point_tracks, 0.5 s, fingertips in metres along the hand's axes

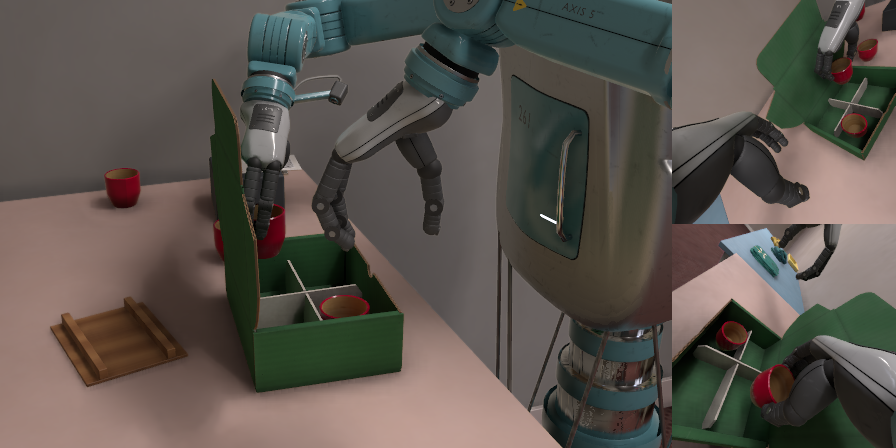R -91 -7 1018, -14 93 35, -7 34 -94, 49, tips 16 14 124, 21 79 125, 4 77 125. L 48 2 777, 14 91 38, 99 -11 -10, 63, tips 15 -8 124, 21 -86 125, 4 -86 125. Base. Camera 525, 0 -92 -39
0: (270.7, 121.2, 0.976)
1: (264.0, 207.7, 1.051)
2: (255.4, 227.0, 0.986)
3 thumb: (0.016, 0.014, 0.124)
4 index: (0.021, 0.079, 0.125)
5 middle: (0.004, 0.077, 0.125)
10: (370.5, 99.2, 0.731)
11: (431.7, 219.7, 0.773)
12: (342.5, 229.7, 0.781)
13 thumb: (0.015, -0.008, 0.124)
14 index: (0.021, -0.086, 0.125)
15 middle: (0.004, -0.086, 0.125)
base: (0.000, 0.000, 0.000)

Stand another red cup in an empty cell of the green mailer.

0: (270.3, 165.3, 0.998)
1: (262.9, 249.2, 1.066)
2: (256.2, 265.9, 1.015)
3 thumb: (0.017, 0.028, 0.122)
4 index: (0.021, 0.072, 0.124)
5 middle: (0.004, 0.071, 0.124)
10: (370.5, 99.2, 0.731)
11: (431.9, 219.7, 0.773)
12: (342.2, 229.8, 0.781)
13 thumb: (0.015, -0.007, 0.124)
14 index: (0.021, -0.085, 0.125)
